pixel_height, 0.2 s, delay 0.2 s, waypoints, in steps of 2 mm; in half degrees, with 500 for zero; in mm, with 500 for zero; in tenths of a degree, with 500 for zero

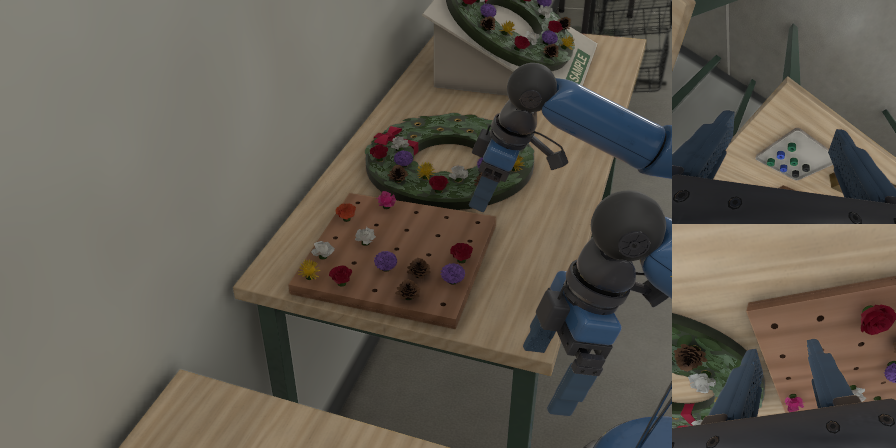R 200 781 1151, -29 95 12, -36 1 -93, 46. L 209 730 682, -30 95 -2, 8 0 -100, 94. Base. Camera 1618, -4 58 81, 100 7 0

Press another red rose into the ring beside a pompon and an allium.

R461232413501495504500 L548372443 B500500500
